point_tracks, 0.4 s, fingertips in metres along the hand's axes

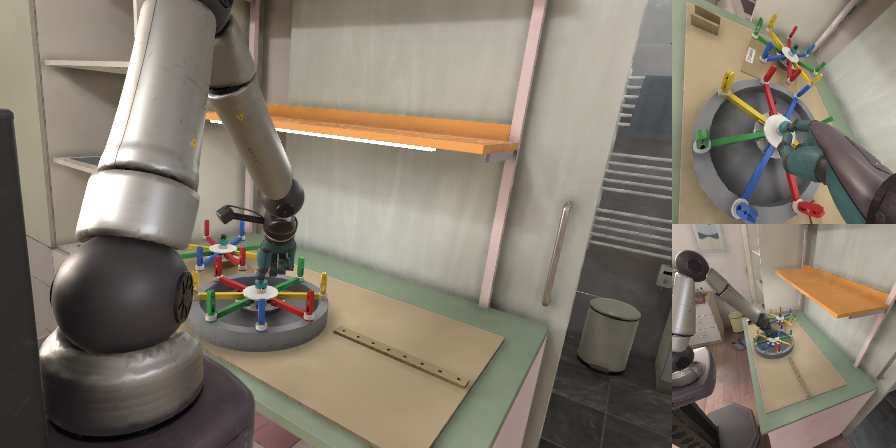R -142 136 905, -5 99 15, -20 -16 97, 0, tips 33 79 94, 29 112 121, 5 40 64, -10 38 59, -22 37 54. Base. Camera 483, 8 -96 -26
0: (269.0, 231.8, 0.886)
1: (267.7, 289.4, 0.895)
2: (267.2, 286.5, 0.914)
3 thumb: (0.033, 0.079, 0.094)
4 index: (0.029, 0.112, 0.121)
5 middle: (0.005, 0.040, 0.064)
6 ring: (-0.010, 0.038, 0.059)
7 little: (-0.022, 0.037, 0.054)
base: (0.000, 0.000, 0.000)

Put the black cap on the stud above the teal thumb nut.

0: (269.7, 222.4, 0.893)
1: (268.8, 280.2, 0.897)
2: (268.4, 277.9, 0.916)
3 thumb: (0.033, 0.078, 0.095)
4 index: (0.028, 0.108, 0.123)
7 little: (-0.022, 0.038, 0.055)
